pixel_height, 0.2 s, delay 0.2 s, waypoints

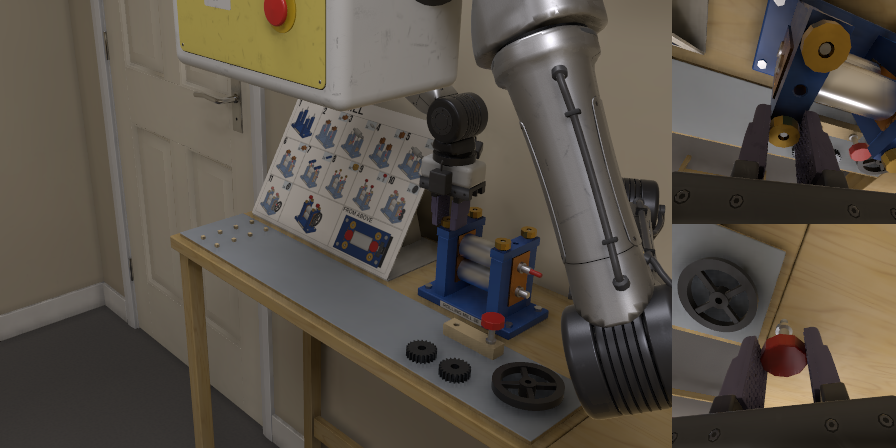R 349 529 873, 0 100 1, 95 0 -32, 34. L 193 511 1197, -1 100 0, 77 0 -64, 24. Base. Camera 668, 0 40 92, 100 -1 0

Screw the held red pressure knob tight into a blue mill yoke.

R601329139499500500466 L449217158500467500509 B500500499
